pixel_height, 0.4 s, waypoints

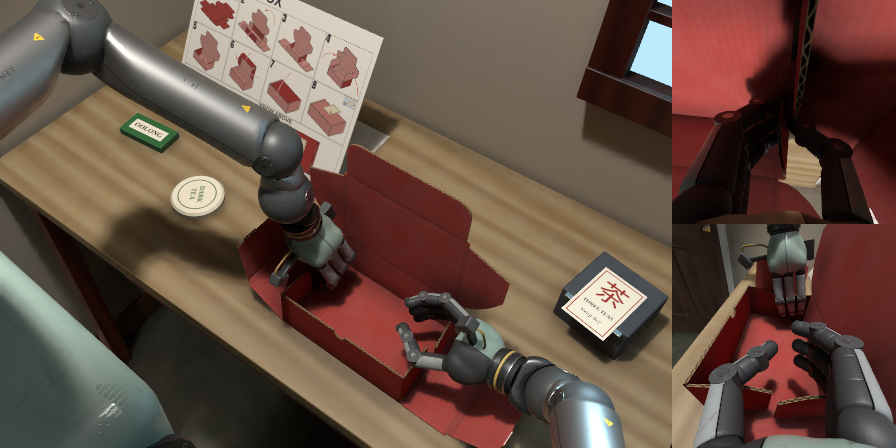R 104 905 538, -73 25 63, 59 -22 77, 15, tips 0 -16 144, 23 17 146, 0 17 146, -23 18 146. L -22 951 673, 23 96 17, -76 7 64, 2, tips 0 12 145, 23 -10 146, 0 -8 147, -23 -7 147. Base. Camera 990, -1 78 63, 100 1 0

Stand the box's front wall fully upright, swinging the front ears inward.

R410325076500500502503t500498500i500501501m500500500r500499500 L328265039500500500520t500510500i500492500m500490500r500489500 B500500500
